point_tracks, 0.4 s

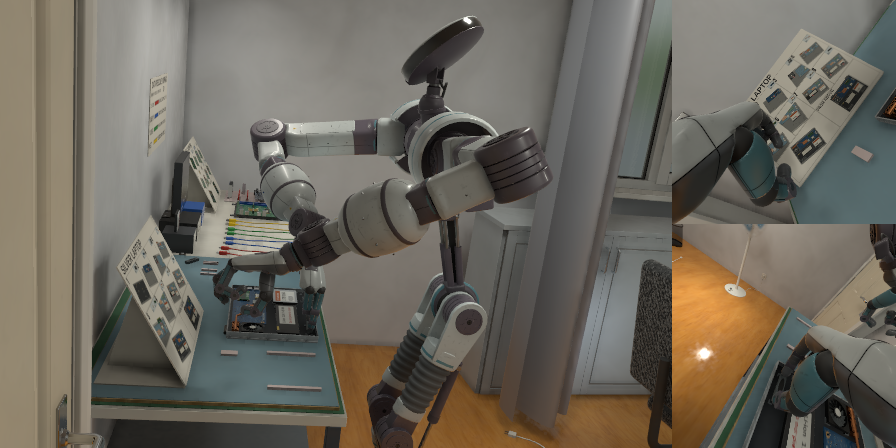R -67 249 1784, -11 96 25, 9 26 -96, 17, tips 21 33 154, 22 86 154, 9 55 79. L -230 188 1499, -44 90 2, 89 44 -13, 16, tips 24 -32 133, 26 -84 135, 9 -54 93. Base. Camera 751, 11 -96 -25
0: (314.2, 274.6, 1.754)
1: (309.2, 314.9, 1.802)
2: (310.1, 320.4, 1.766)
3: (0.021, 0.033, 0.154)
4: (0.022, 0.086, 0.154)
5: (0.009, 0.055, 0.079)
10: (254.9, 259.6, 1.497)
11: (238.3, 312.0, 1.497)
12: (224.0, 304.4, 1.501)
13: (0.024, -0.032, 0.133)
14: (0.026, -0.084, 0.135)
15: (0.009, -0.054, 0.093)
base: (0.000, 0.000, 0.000)

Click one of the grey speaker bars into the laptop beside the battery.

0: (314.0, 277.2, 1.755)
1: (309.1, 318.3, 1.796)
2: (309.6, 321.7, 1.775)
3: (0.024, 0.057, 0.147)
4: (0.026, 0.065, 0.149)
10: (254.9, 259.6, 1.497)
11: (238.4, 312.1, 1.497)
12: (223.8, 304.4, 1.502)
